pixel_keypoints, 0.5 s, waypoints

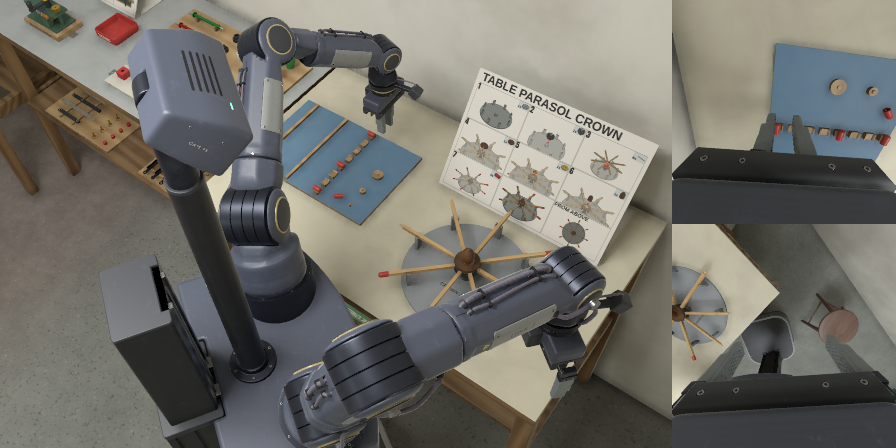R 324 206 1108, 8 60 80, 20 78 -60, 110. L 123 -248 1769, 8 60 80, -60 67 -44, 21. Base. Camera 1364, -8 -60 -80

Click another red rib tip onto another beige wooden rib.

R718639500 L531296530528355529538341529 B500500500
